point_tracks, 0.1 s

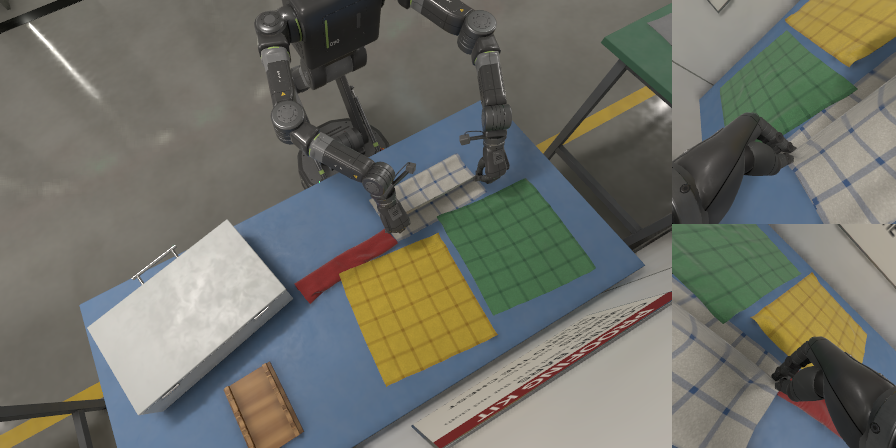R 185 -5 1193, 0 20 98, 56 81 -17, 0, tips 14 41 125, 25 46 124, 6 50 127, -10 43 56, -22 42 51. L 466 -154 1235, -6 23 97, -39 -90 19, 0, tips 16 -44 125, 28 -49 125, 6 -46 125, -10 -43 56, -22 -42 51. Base. Camera 2019, -6 -38 -92
0: (400.5, 212.6, 1.075)
1: (392.1, 218.8, 1.194)
2: (395.8, 224.0, 1.191)
3: (0.014, 0.041, 0.125)
4: (0.025, 0.046, 0.124)
5: (0.006, 0.050, 0.127)
6: (-0.010, 0.043, 0.056)
7: (-0.022, 0.042, 0.051)
10: (495.6, 161.3, 1.118)
11: (476.9, 173.0, 1.237)
12: (479.7, 178.4, 1.233)
13: (0.016, -0.044, 0.125)
14: (0.028, -0.049, 0.125)
15: (0.006, -0.046, 0.125)
16: (-0.010, -0.043, 0.056)
17: (-0.022, -0.042, 0.051)
base: (0.000, 0.000, 0.000)

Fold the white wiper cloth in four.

0: (401.5, 214.2, 1.079)
1: (392.8, 220.0, 1.198)
2: (396.5, 225.1, 1.195)
3: (0.018, 0.072, 0.110)
4: (0.019, 0.035, 0.119)
5: (0.004, 0.033, 0.117)
6: (-0.011, 0.044, 0.055)
10: (496.1, 163.2, 1.122)
11: (477.3, 174.2, 1.240)
12: (480.1, 179.6, 1.237)
13: (0.018, -0.072, 0.110)
14: (0.019, -0.036, 0.120)
15: (0.005, -0.035, 0.117)
16: (-0.010, -0.042, 0.056)
17: (-0.021, -0.041, 0.052)
